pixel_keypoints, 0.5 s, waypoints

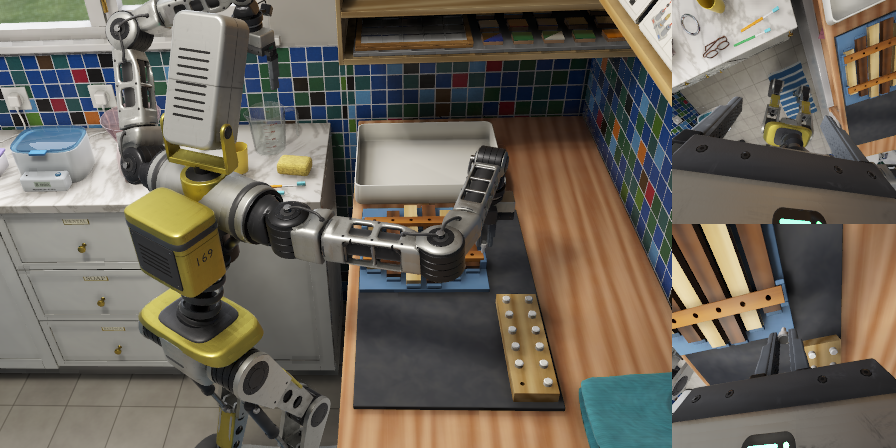R 334 37 1588, 6 80 60, 100 -1 -8, 14. L -188 -341 1640, 6 80 60, 78 34 -52, 110. Base. Camera 1132, -6 -80 -60

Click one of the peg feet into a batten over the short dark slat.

R633402593626463589634463590 L412207500440291500400272500 B500500500
